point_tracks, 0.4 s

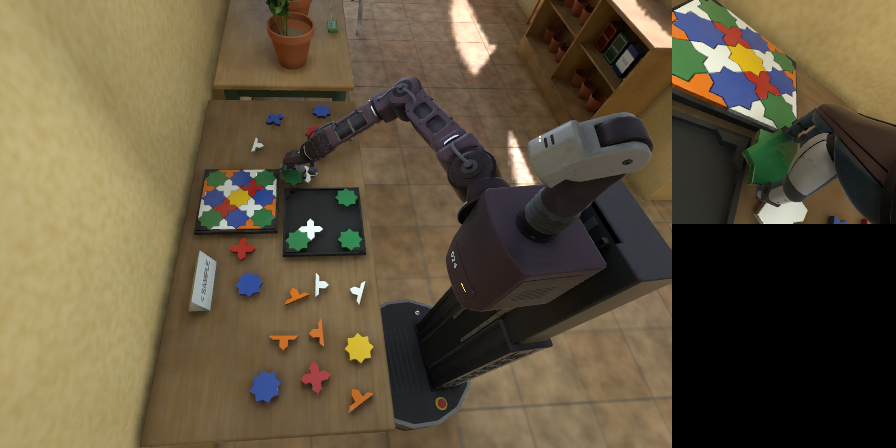R -142 -161 1179, -6 53 85, -95 -29 11, 38, tips 13 5 105, 12 73 105, 5 38 53, -9 36 47, -18 35 43. Base. Camera 979, 6 -53 -85
0: (290.8, 149.3, 1.077)
1: (300.7, 177.0, 1.176)
2: (284.2, 172.3, 1.182)
3: (0.013, 0.005, 0.105)
4: (0.012, 0.073, 0.105)
5: (0.005, 0.038, 0.053)
6: (-0.009, 0.036, 0.047)
7: (-0.018, 0.035, 0.043)
base: (0.000, 0.000, 0.000)

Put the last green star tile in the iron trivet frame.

0: (294.8, 161.7, 1.058)
1: (302.4, 185.6, 1.163)
2: (289.4, 187.1, 1.157)
3: (0.014, 0.027, 0.103)
4: (0.015, 0.052, 0.103)
